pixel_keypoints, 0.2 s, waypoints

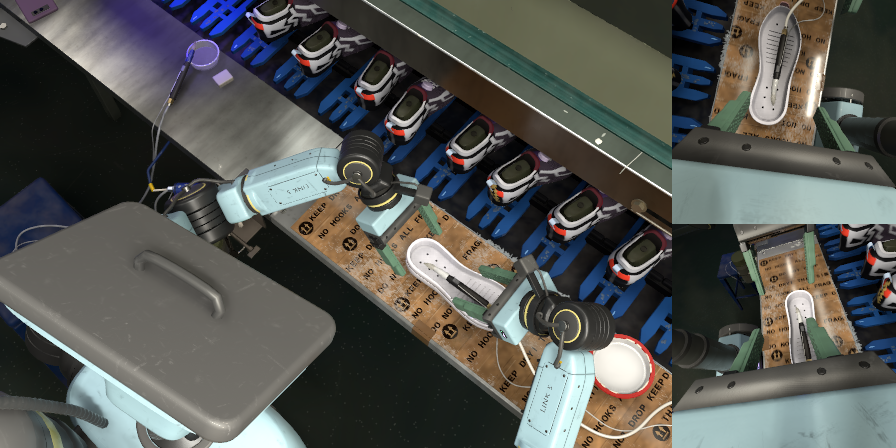R 222 103 1263, -58 -19 79, 65 -70 31, 60. L 137 41 1340, 48 69 55, -66 69 -29, 89. Camera 1322, -5 -43 -90

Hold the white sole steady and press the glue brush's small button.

R694625500621621500651567500 L540456493551565493593495494
